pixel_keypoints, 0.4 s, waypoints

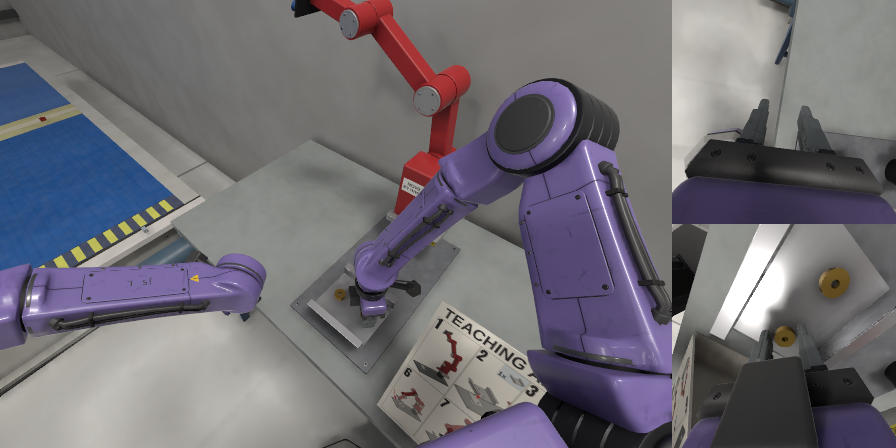R 74 217 714, 0 67 74, -11 -74 67, 37. L -212 146 651, -28 26 92, 65 -66 38, 42. Base. Head -18 48. Camera 747, 0 -67 -74

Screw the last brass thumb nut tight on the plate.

R534595501541641515518625486 L402592500 B500500500 E501500
